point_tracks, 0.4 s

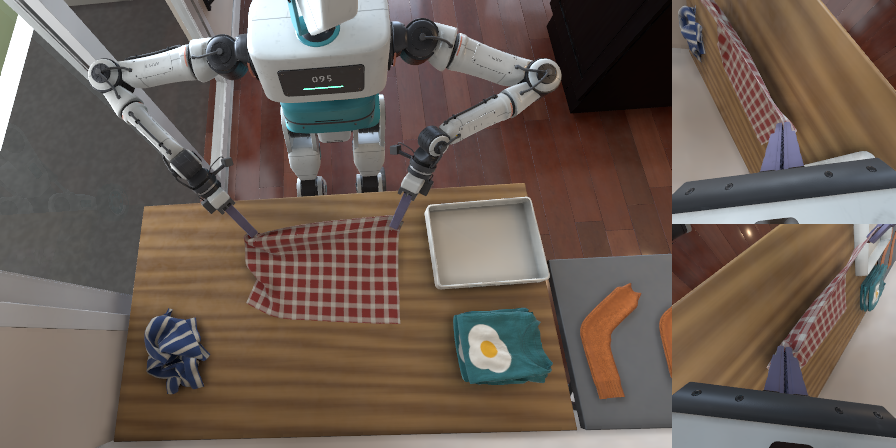R -248 22 1067, 52 67 53, 47 29 -83, 2. L 171 -2 1043, -27 79 55, 41 -42 81, 2. Base. Camera 1899, -7 -30 -95
0: (222.5, 201.7, 1.004)
1: (249.4, 229.3, 1.076)
2: (251.5, 231.6, 1.058)
10: (410.8, 187.1, 0.977)
11: (395.5, 220.7, 1.052)
12: (393.4, 223.9, 1.034)
base: (0.000, 0.000, 0.000)

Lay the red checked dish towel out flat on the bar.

0: (229.3, 198.5, 1.048)
1: (253.7, 224.3, 1.126)
2: (256.1, 226.8, 1.108)
10: (408.0, 185.2, 1.021)
11: (393.6, 216.1, 1.101)
12: (391.4, 219.1, 1.086)
